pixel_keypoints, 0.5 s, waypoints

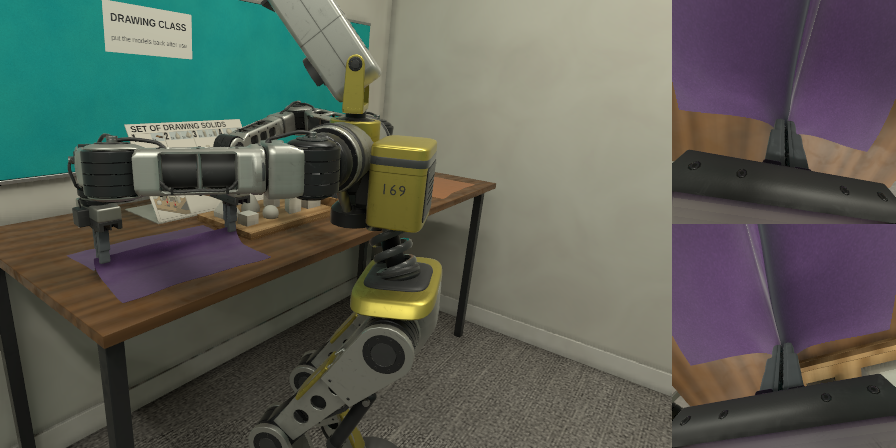R -278 7 1230, -6 95 31, -74 -25 63, 2. L -496 69 996, -6 95 31, 74 25 -63, 2. Base. Camera 437, 5 -95 -31

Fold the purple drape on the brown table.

R392398484397469483390465487 L259420482267507480262503484 B500500500
